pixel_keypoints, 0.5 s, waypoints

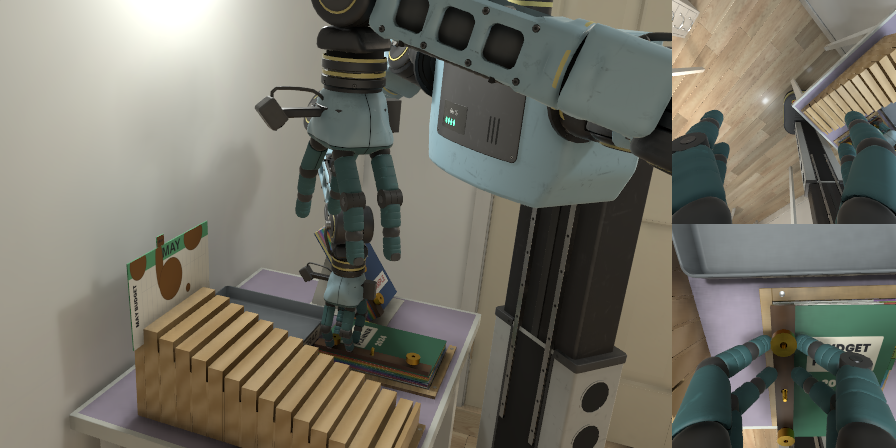R 13 209 1220, -6 94 33, 37 -29 88, 20, tips 18 -19 131, 19 18 131, -19 15 130, -19 -15 130. L 8 1 658, -6 94 33, -40 -33 86, 112, tips 19 66 131, 19 -66 131, -19 -66 131, -19 66 131. Base. Camera 663, 6 -94 -33

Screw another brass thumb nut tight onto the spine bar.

R500582491490671506503672477t500509498i500486496m500490497r500510496 L515318500482469500537535500 B500500500
